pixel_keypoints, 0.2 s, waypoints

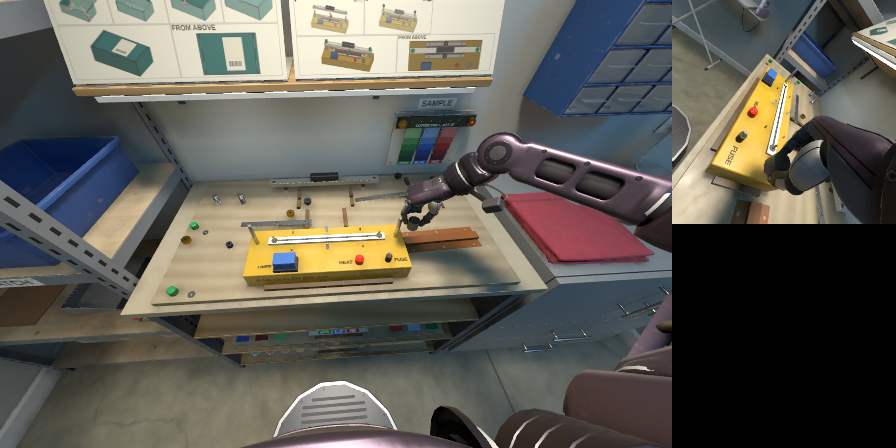R 177 -6 508, 1 65 76, -98 -16 14, 10, tips 13 23 104, 13 55 105, 5 37 53, -8 35 47, -18 35 43. Base. Camera 545, 0 -66 -75

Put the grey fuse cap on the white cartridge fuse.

R582446474571508482562508475t500509498i501491498m500500501r500500500l500500500 B500500500
